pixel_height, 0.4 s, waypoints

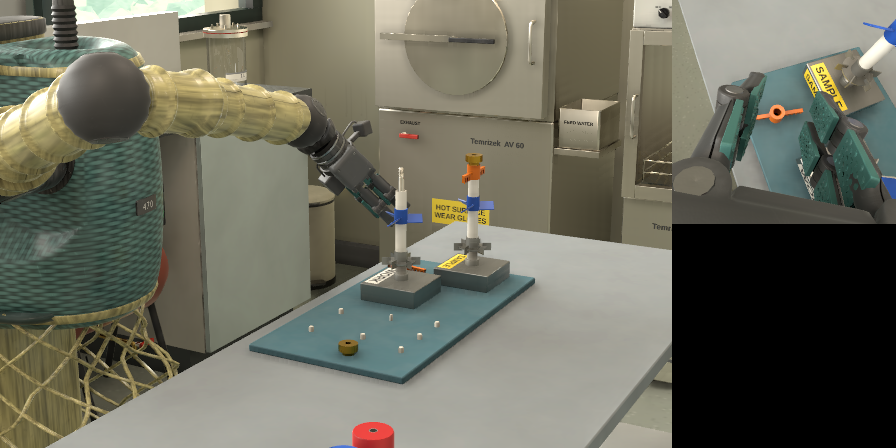R 81 488 1881, 62 71 33, 42 5 -91, 42. Camera 627, 0 27 96, 100 1 0

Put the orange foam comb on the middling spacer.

R406242065501486485500
